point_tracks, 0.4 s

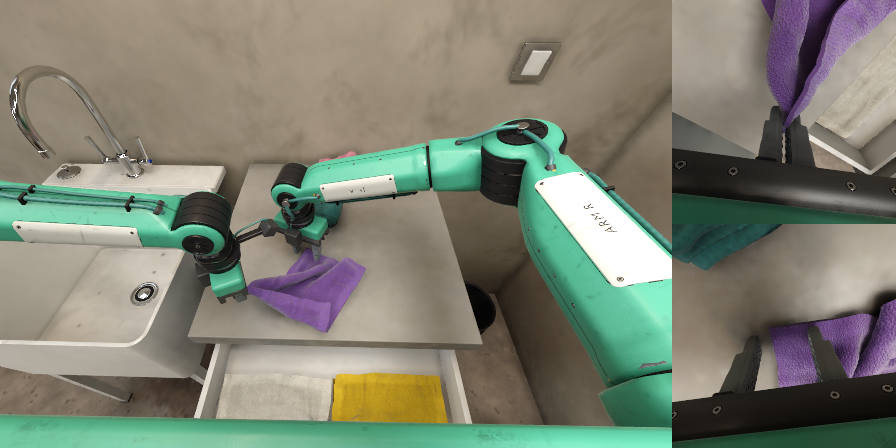R -71 69 704, 5 68 74, 90 29 -33, 47. L -192 138 568, 0 67 75, 40 68 -61, 4. Base. Camera 1458, 0 -66 -75
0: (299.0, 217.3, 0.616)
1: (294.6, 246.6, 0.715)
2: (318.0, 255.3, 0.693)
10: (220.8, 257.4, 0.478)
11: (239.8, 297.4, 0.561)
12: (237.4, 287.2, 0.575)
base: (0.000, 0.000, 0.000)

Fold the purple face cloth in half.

0: (300.7, 218.8, 0.617)
1: (298.6, 248.9, 0.714)
2: (316.4, 255.5, 0.697)
10: (220.8, 257.3, 0.479)
11: (239.5, 296.4, 0.562)
12: (237.6, 288.0, 0.574)
